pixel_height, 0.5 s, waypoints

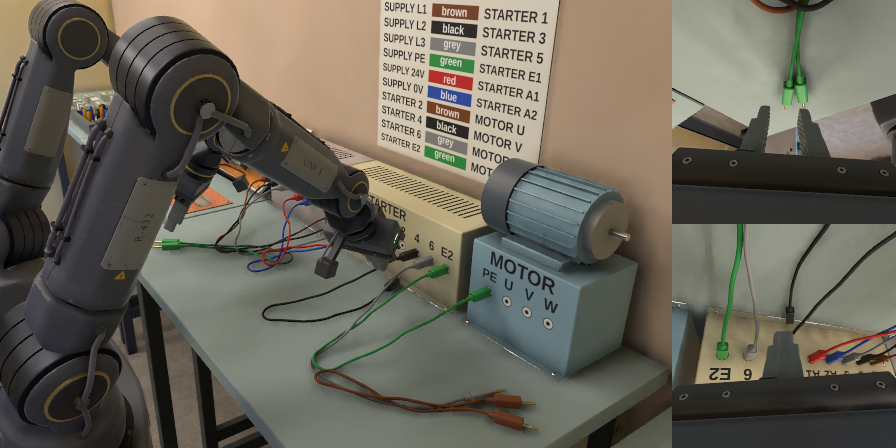R 71 444 890, 32 77 54, -86 0 51, 0. L -330 472 1135, -47 88 7, -15 0 -99, 30. Base. Camera 526, 0 39 92, 100 0 0

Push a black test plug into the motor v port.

R386272059500500500501 L159232024501501503507 B501500500
